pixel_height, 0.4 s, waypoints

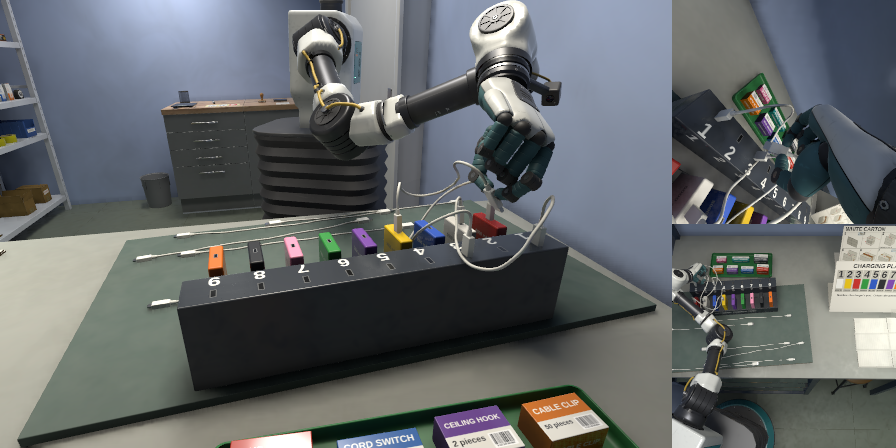R 177 156 443, -45 88 -17, 30 -3 -95, 4, tips 18 33 107, 18 59 109, 6 45 63, -10 43 56, -22 41 51. Base. Camera 347, -1 39 92, 100 2 0

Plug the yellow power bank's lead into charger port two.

R485219164500500500496t503524484i505477482m500499500r500500500l500500500 B500500500
